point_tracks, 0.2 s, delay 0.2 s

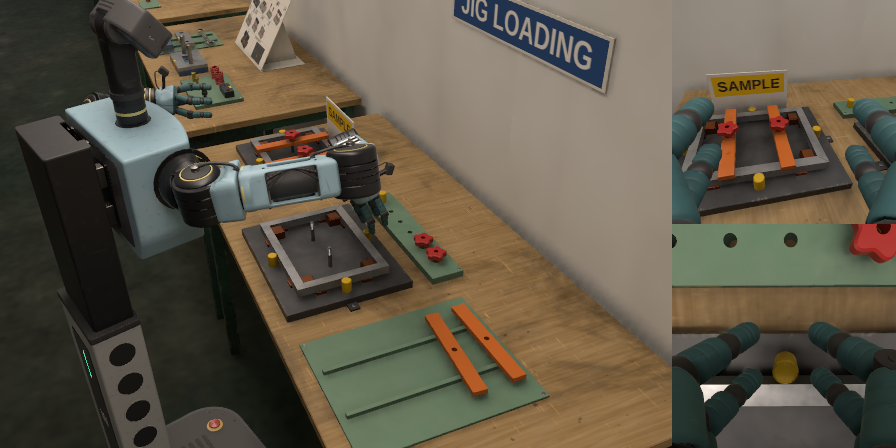R 91 -10 1680, 31 74 60, 37 49 -79, 31, tips 19 -23 131, 19 24 131, -19 27 131, -19 -24 131. L -350 -333 1871, 98 -1 20, 17 52 -84, 91, tips 19 53 131, 19 -54 131, -19 -54 131, -19 54 131. Base. Camera 966, -4 -84 -54
0: (358.0, 180.4, 1.609)
1: (368.2, 213.7, 1.700)
2: (376.7, 223.8, 1.660)
3: (0.019, -0.023, 0.131)
4: (0.019, 0.024, 0.131)
5: (-0.019, 0.027, 0.131)
6: (-0.019, -0.024, 0.131)
10: (160.2, 98.7, 1.848)
11: (206.2, 107.6, 1.825)
12: (205.6, 92.6, 1.918)
13: (0.019, 0.053, 0.131)
14: (0.019, -0.054, 0.131)
15: (-0.019, -0.054, 0.131)
16: (-0.019, 0.054, 0.131)
base: (0.000, 0.000, 0.000)

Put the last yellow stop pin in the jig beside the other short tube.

0: (362.9, 158.7, 1.553)
1: (376.3, 192.3, 1.646)
2: (385.6, 202.1, 1.606)
10: (209.1, 98.8, 1.864)
11: (253.3, 110.4, 1.853)
12: (253.7, 100.0, 1.916)
13: (0.019, 0.033, 0.131)
14: (0.019, -0.036, 0.131)
15: (-0.019, -0.036, 0.131)
16: (-0.019, 0.036, 0.131)
